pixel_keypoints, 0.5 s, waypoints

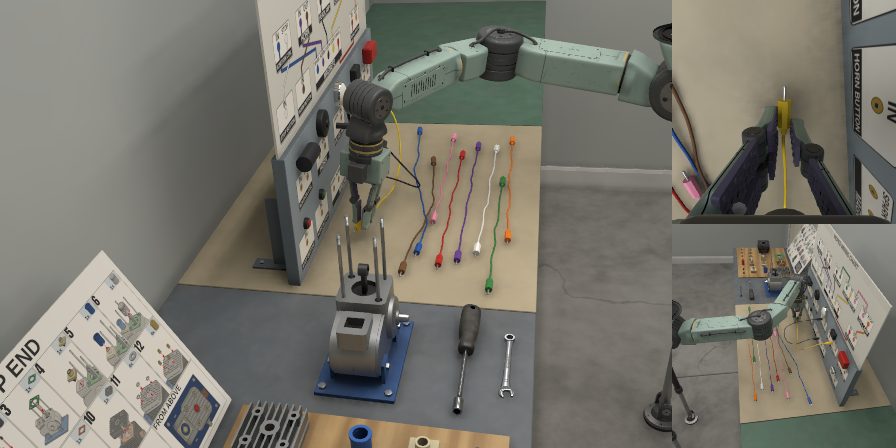R 53 -17 1508, -2 83 55, -90 -25 35, 12. Base. Camera 812, -8 -85 -52

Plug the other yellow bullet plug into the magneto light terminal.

R600314460598405457588400457 B500500500
